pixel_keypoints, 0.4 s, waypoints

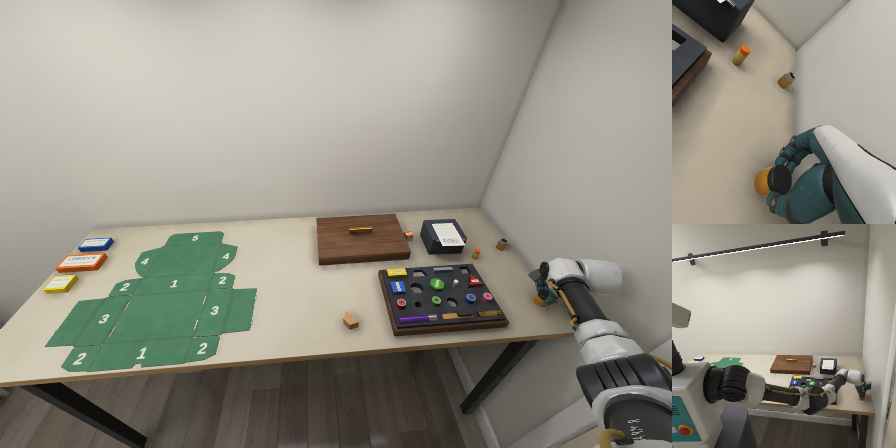R 610 205 799, 17 79 59, 23 -61 75, 29, tips 15 25 124, 23 69 125, 6 68 126, -9 40 59, -21 40 53. Base. Camera 706, 0 -77 -63

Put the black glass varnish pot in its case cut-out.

R724540454713594465708580453t501513497i499494499m500494498r499502498l500501499 B500500500
